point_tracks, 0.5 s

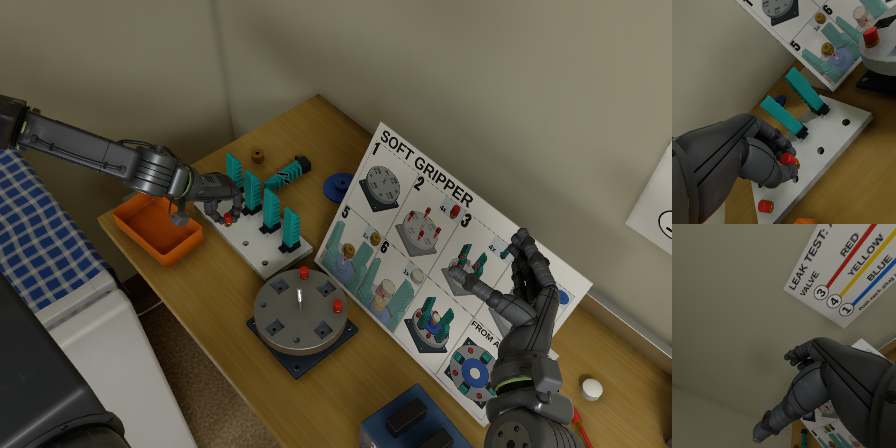R 164 34 683, -55 -75 37, 81 -35 47, 81, tips 13 -10 103, 18 89 104, 3 90 105, -11 90 102, -24 88 86. L -200 -13 1201, 5 59 80, -85 44 -28, 7, tips 12 -28 104, 21 -47 106, 5 -48 104, -8 -34 52, -17 -33 47. Base. Camera 998, 0 -62 -78
0: (567.9, 348.5, 0.638)
1: (456.0, 273.5, 0.659)
2: (522.6, 237.5, 0.707)
3: (0.013, -0.010, 0.103)
4: (0.018, 0.089, 0.104)
5: (0.003, 0.090, 0.105)
6: (-0.011, 0.090, 0.102)
7: (-0.024, 0.088, 0.086)
10: (214.1, 173.3, 1.104)
11: (220.2, 219.1, 1.197)
12: (233.4, 212.6, 1.204)
13: (0.012, -0.028, 0.104)
14: (0.021, -0.047, 0.106)
15: (0.005, -0.048, 0.104)
16: (-0.008, -0.034, 0.052)
17: (-0.017, -0.033, 0.047)
base: (0.000, 0.000, 0.000)

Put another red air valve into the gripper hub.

0: (568.4, 349.2, 0.638)
1: (456.6, 274.0, 0.659)
2: (523.1, 238.1, 0.707)
10: (234.3, 212.8, 0.986)
11: (241.2, 259.3, 1.079)
12: (251.9, 253.8, 1.084)
13: (0.015, -0.044, 0.098)
14: (0.018, -0.037, 0.102)
15: (0.004, -0.041, 0.101)
16: (-0.008, -0.034, 0.049)
17: (-0.017, -0.033, 0.044)
